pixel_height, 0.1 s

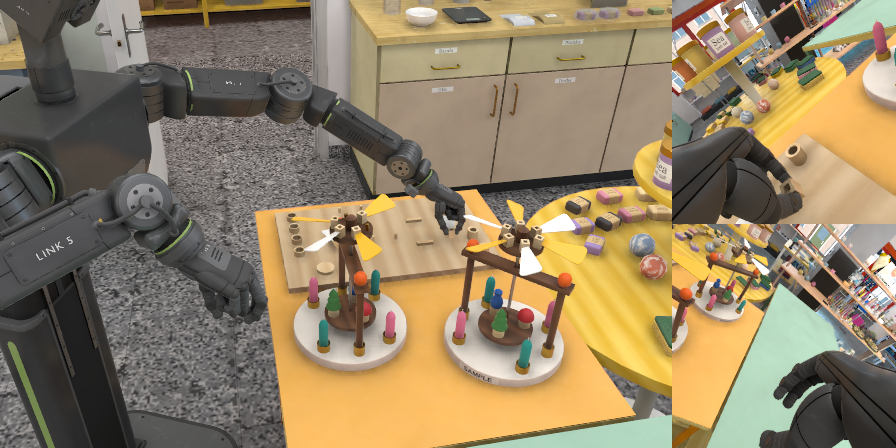R -140 575 650, 0 100 0, 100 0 -9, 30, tips 12 18 104, 20 61 105, 6 60 105, -8 34 55, -18 33 50. L 260 837 1224, 9 98 -16, -100 9 2, 1, tips 13 -30 104, 13 -51 105, 6 -37 55, -8 -33 50, -18 -33 45. Base. Camera 909, 0 56 83, 100 1 0

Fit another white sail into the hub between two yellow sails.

R233311334500500500501t500500500i500499500m500500500r500500499l501500499 L443218124502525501499t502484494i503517493m500500499r500500500l500500500 B500500500
